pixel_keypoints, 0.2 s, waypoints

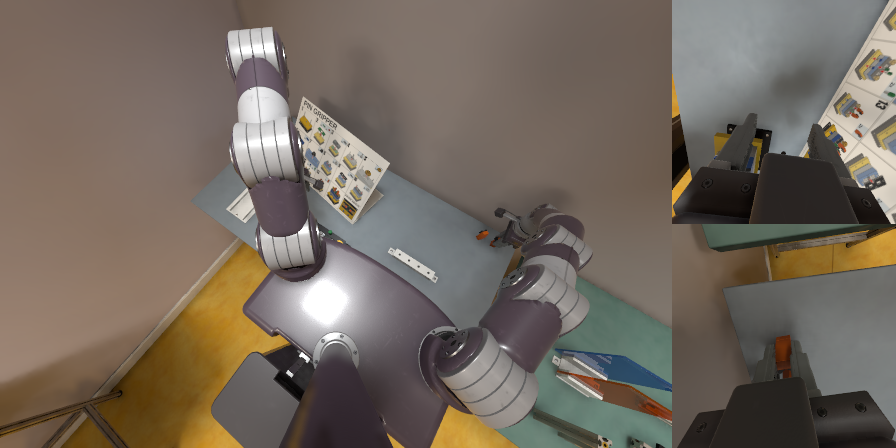R 615 65 915, 0 38 92, -52 79 -32, 19. L -131 -102 869, 0 37 93, 57 -76 31, 66. Base. Camera 913, 0 -38 -92

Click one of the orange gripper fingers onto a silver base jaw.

R690501460668516462665524468 L457428500470443500455469500 B500500500
